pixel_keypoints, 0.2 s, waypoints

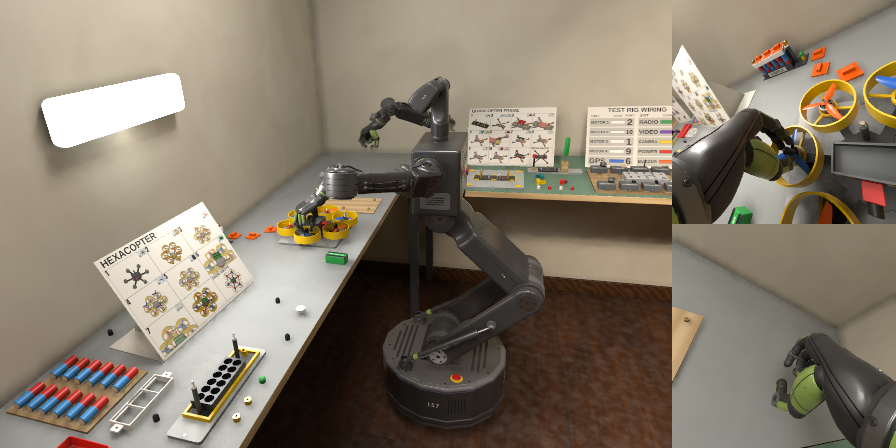R 155 -350 2255, 7 92 40, -77 -20 60, 11, tips 17 29 106, 18 65 108, 6 44 74, -10 40 66, -21 39 59. L -106 17 1774, 2 92 38, 97 -11 23, 16, tips 15 -32 124, 24 -62 126, 7 -62 125, -10 -40 66, -22 -39 59. Base. Camera 1590, -8 -92 -39

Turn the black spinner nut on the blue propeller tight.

R531348500534387502530386498t500500500i499500500m500500499r500500500l500500500 L469459504475504507465508495t500500500i500501500m500500500r500500500l500500500 B500500500
